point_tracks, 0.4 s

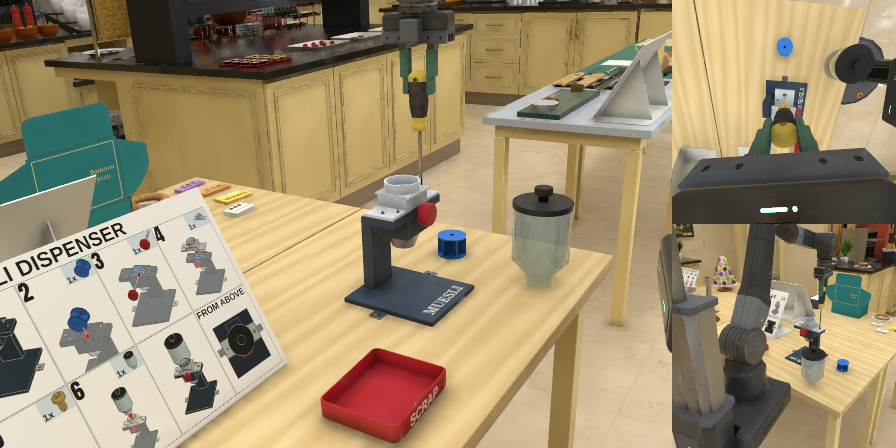R 141 -233 1134, 6 93 36, 89 11 -44, 31. Base. Camera 1325, -6 -93 -36
0: (417.0, 11.6, 1.091)
1: (404.0, 85.2, 1.145)
2: (432.5, 85.9, 1.123)
base: (0.000, 0.000, 0.000)

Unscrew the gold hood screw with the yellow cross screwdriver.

0: (418.1, 15.4, 1.093)
1: (414.5, 88.5, 1.144)
2: (423.3, 89.7, 1.129)
